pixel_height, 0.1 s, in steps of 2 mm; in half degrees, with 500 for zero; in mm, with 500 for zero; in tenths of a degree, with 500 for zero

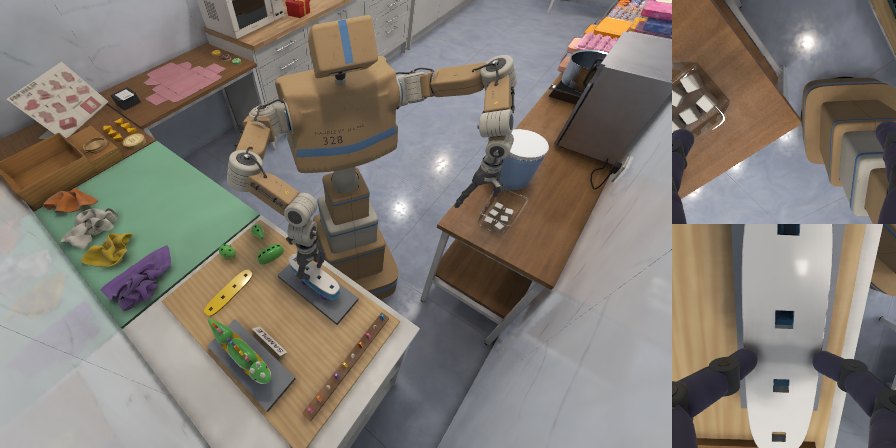R -142 970 556, 1 100 0, 64 0 77, 39, tips 0 -27 145, 0 28 146. L 439 873 767, 0 100 0, -96 0 -29, 126, tips 0 75 146, 0 -74 147. Base. Camera 1915, -5 79 61, 100 7 0

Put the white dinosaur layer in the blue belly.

R312271470500500500485t500526490i500463484 L476198521500500500500
